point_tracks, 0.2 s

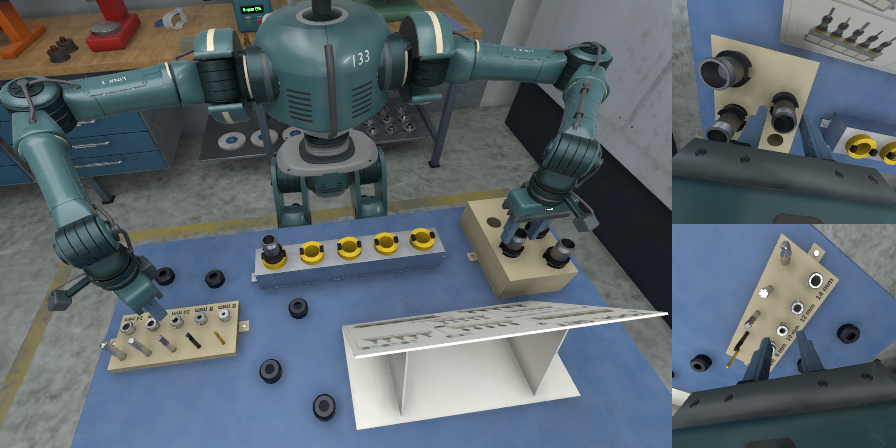R -351 160 635, 2 64 76, -79 -46 41, 34. L 384 23 693, 3 64 77, -99 12 -6, 46. Base. Camera 690, -3 -64 -77
0: (119.3, 273.4, 0.544)
1: (160.2, 314.4, 0.624)
2: (144.2, 298.6, 0.646)
10: (544.3, 193.4, 0.601)
11: (503.2, 235.8, 0.691)
12: (533.3, 232.1, 0.695)
base: (0.000, 0.000, 0.000)

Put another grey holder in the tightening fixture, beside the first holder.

0: (119.4, 273.3, 0.543)
1: (160.2, 314.4, 0.624)
2: (144.2, 298.5, 0.646)
10: (542.7, 195.5, 0.605)
11: (502.1, 237.6, 0.695)
12: (532.1, 233.8, 0.699)
